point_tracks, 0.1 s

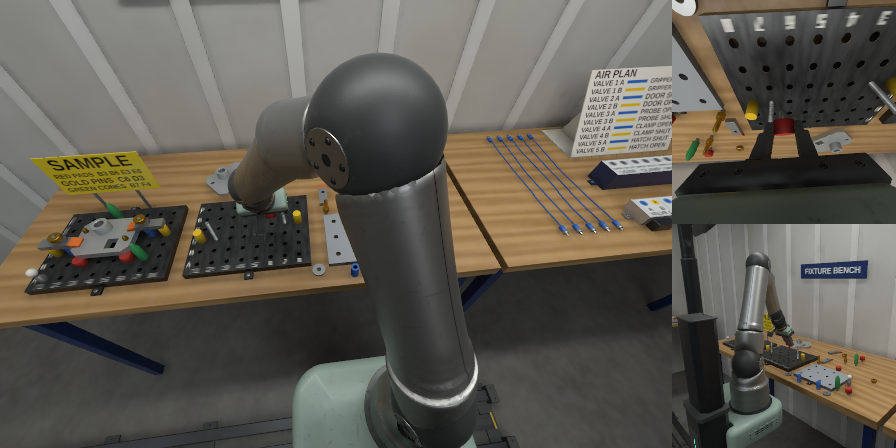R -177 -32 725, -7 17 98, -99 13 -10, 29. Base. Camera 665, 0 -63 -78
0: (259.8, 199.4, 0.607)
1: (278.0, 209.9, 0.727)
2: (259.7, 212.2, 0.723)
base: (0.000, 0.000, 0.000)

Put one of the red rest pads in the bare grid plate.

0: (236.1, 214.0, 0.589)
1: (252.8, 215.8, 0.710)
2: (245.0, 216.6, 0.708)
